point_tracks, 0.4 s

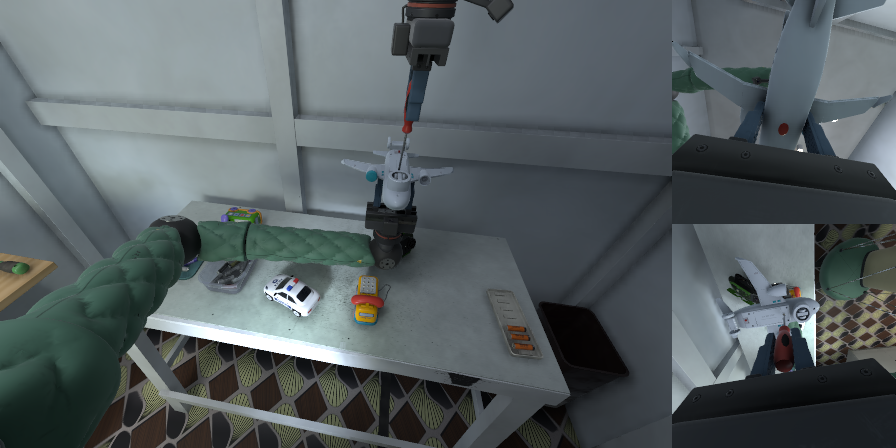R 125 -187 445, -1 76 66, -10 65 -75, 22. L 123 -89 559, 0 -77 -64, -99 -10 13, 51. Base. Head 9 39. Camera 684, 0 -77 -64
0: (428.0, 16.6, 0.366)
1: (409.8, 104.4, 0.461)
2: (412.5, 112.9, 0.429)
10: (388.0, 224.5, 0.636)
11: (377.6, 178.3, 0.564)
12: (412.8, 181.1, 0.555)
base: (0.000, 0.000, 0.000)
head: (0.165, 0.681)

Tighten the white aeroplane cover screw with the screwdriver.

0: (425.6, 16.0, 0.368)
1: (404.5, 106.2, 0.452)
2: (414.9, 109.1, 0.442)
10: (388.1, 224.2, 0.635)
11: (380.1, 178.2, 0.562)
12: (410.4, 180.6, 0.554)
